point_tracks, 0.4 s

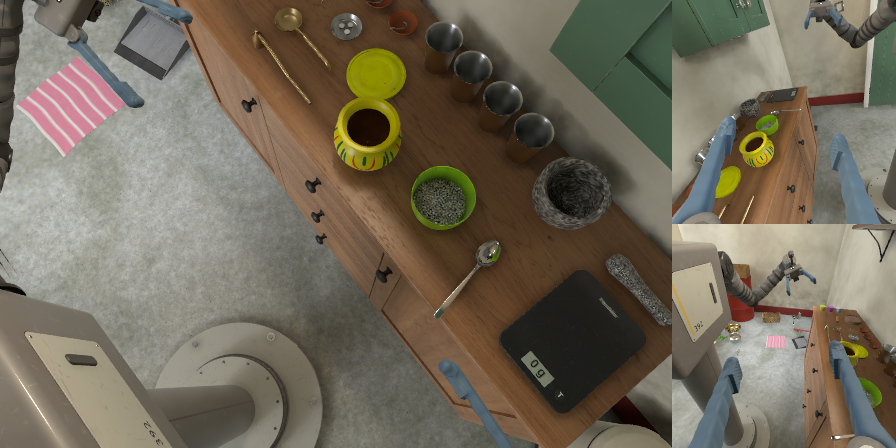R 76 201 539, -64 -57 51, 67 -75 0, 116. L -252 -233 737, 82 56 12, -57 79 22, 124. Camera 1772, -1 -28 -96
0: (501.7, 517.8, 0.478)
1: (364.6, 466.8, 0.539)
2: (452.2, 368.7, 0.539)
10: (81.7, 6.4, 0.722)
11: (132.0, 101.0, 0.753)
12: (182.3, 13.1, 0.721)

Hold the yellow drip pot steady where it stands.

0: (511.4, 482.7, 0.520)
1: (395.3, 416.7, 0.590)
2: (480.6, 353.3, 0.597)
10: (105.9, 15.6, 0.744)
11: (155.4, 106.3, 0.773)
12: (204.9, 20.5, 0.749)
